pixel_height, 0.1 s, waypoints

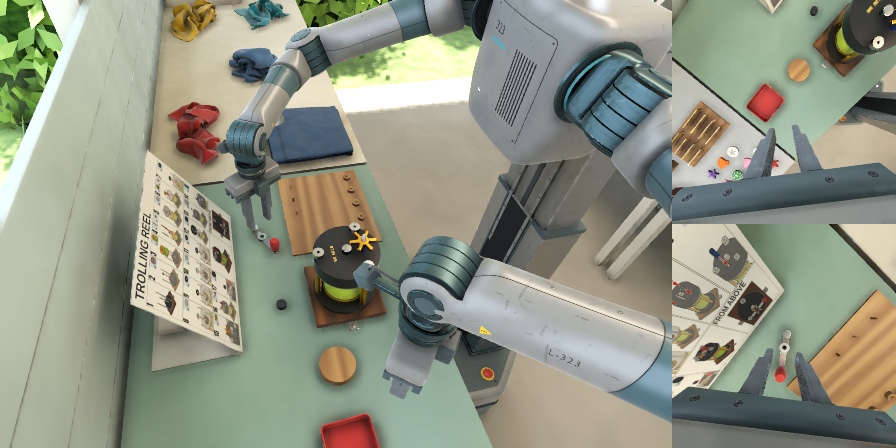R -175 802 731, 0 100 0, 71 0 70, 41. L 121 609 242, 0 100 0, 44 0 90, 31. Base. Camera 874, 2 74 67, 100 -3 0

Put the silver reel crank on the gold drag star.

R259222059 L403376265500500500500 B500500500
